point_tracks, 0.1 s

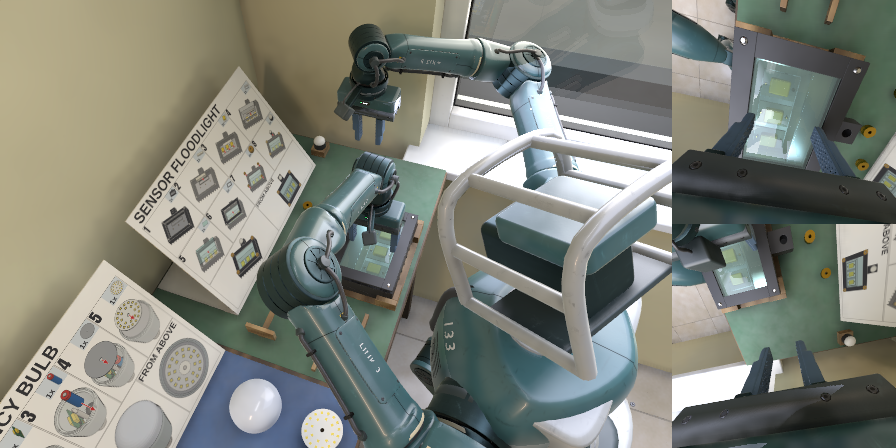R 67 -180 1036, 5 57 82, -93 -26 24, 32. L 76 32 1040, 5 57 82, -93 -26 24, 76. Base. Camera 1721, -5 -57 -82
0: (367.9, 88.0, 0.937)
1: (380.2, 137.3, 1.029)
2: (355.7, 131.7, 1.042)
10: (372.6, 203.2, 0.942)
11: (349.9, 232.5, 1.052)
12: (394.9, 245.1, 1.029)
base: (0.000, 0.000, 0.000)

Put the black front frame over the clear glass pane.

10: (372.6, 204.8, 0.946)
11: (349.5, 233.7, 1.056)
12: (395.2, 246.6, 1.032)
